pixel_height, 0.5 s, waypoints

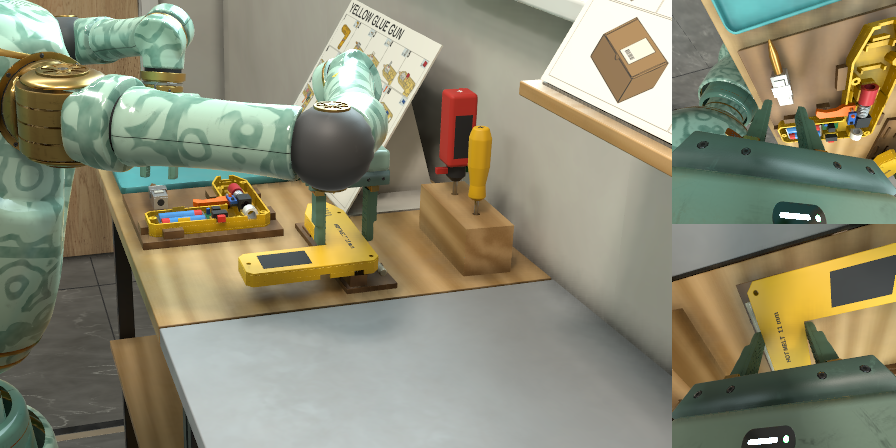R 21 558 1398, 0 100 0, -95 0 -31, 57. L -264 546 1619, -4 97 -23, 99 1 -16, 34. Base. Camera 616, 1 36 93, 100 -2 0

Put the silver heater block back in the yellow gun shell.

R343232059500500500463 L157176061527447501500
